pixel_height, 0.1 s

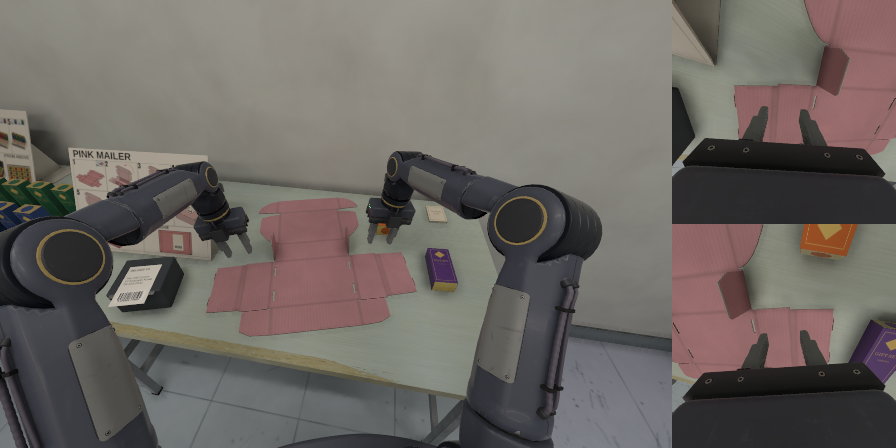R 122 522 536, -16 99 -1, 98 16 11, 45. L -258 522 493, 16 99 2, 98 -16 11, 45. Base. Camera 611, 0 66 75, 100 0 0

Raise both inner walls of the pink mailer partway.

R398252063500500493500 L219268063499500507500 B500500500
